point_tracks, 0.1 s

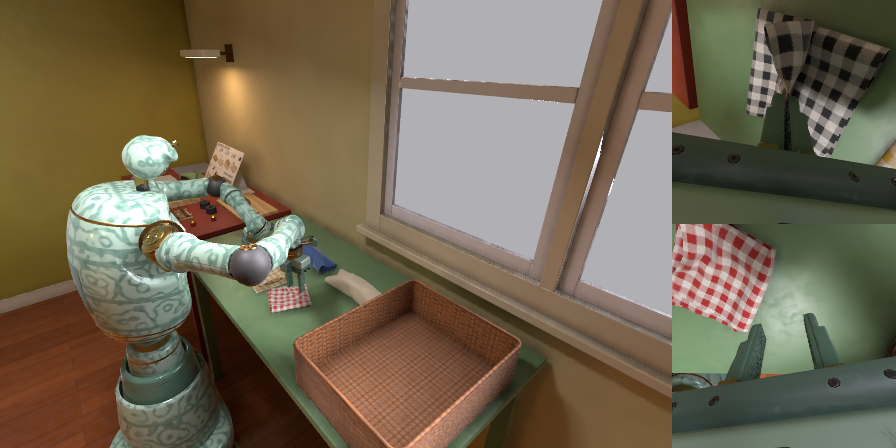R -132 203 1189, 4 89 45, 79 24 -56, 41. L -374 110 1557, -37 48 80, 45 84 -30, 3. Base. Camera 819, 0 -90 -43
0: (291.4, 253.4, 1.136)
1: (288.2, 281.5, 1.206)
2: (301.8, 287.7, 1.172)
10: (253.5, 236.2, 1.461)
11: (249.4, 250.9, 1.553)
12: (247.3, 246.3, 1.560)
base: (0.000, 0.000, 0.000)

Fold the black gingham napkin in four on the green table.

0: (291.3, 253.3, 1.136)
1: (288.1, 281.5, 1.206)
2: (301.7, 287.7, 1.172)
10: (256.2, 243.1, 1.456)
11: (251.3, 256.1, 1.551)
12: (249.5, 252.0, 1.556)
